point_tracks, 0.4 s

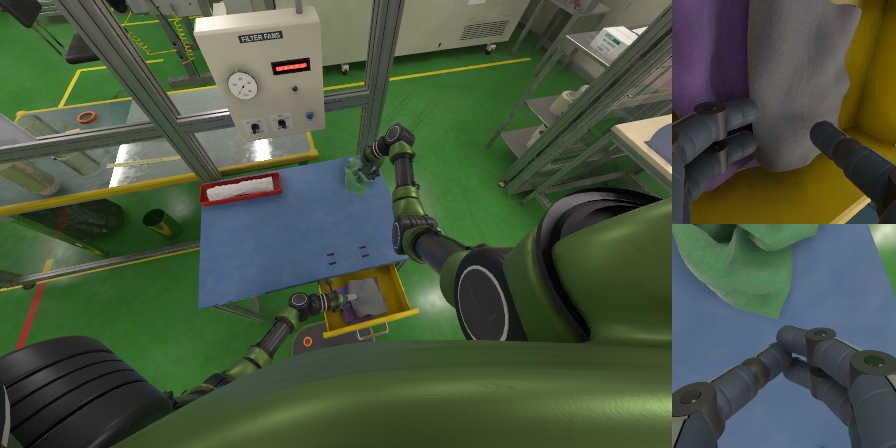R 135 -205 964, -2 39 92, 98 19 -6, 0, tips 0 -4 145, 12 4 146, -12 6 146. L 62 309 929, 59 25 77, 77 -45 -45, 33, tips 0 26 145, 12 -24 146, -12 -24 146. Base. Camera 1709, 0 -47 -88
0: (372.1, 155.0, 0.854)
1: (364.9, 173.6, 0.965)
2: (369.7, 174.5, 0.963)
3: (0.000, -0.004, 0.145)
4: (0.012, 0.004, 0.146)
5: (-0.012, 0.006, 0.146)
10: (332.5, 299.8, 0.838)
11: (355.7, 297.5, 0.917)
12: (345.3, 301.4, 0.941)
13: (0.000, 0.026, 0.145)
14: (0.012, -0.024, 0.146)
15: (-0.012, -0.024, 0.146)
base: (0.000, 0.000, 0.000)

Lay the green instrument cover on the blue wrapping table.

0: (372.0, 155.0, 0.853)
1: (364.9, 173.7, 0.964)
2: (369.7, 174.5, 0.963)
3: (0.000, -0.003, 0.144)
4: (0.012, 0.003, 0.146)
5: (-0.012, 0.006, 0.145)
10: (333.0, 296.0, 0.776)
11: (353.7, 295.7, 0.868)
12: (341.5, 299.8, 0.885)
13: (0.000, 0.026, 0.146)
14: (0.012, -0.025, 0.147)
15: (-0.012, -0.025, 0.146)
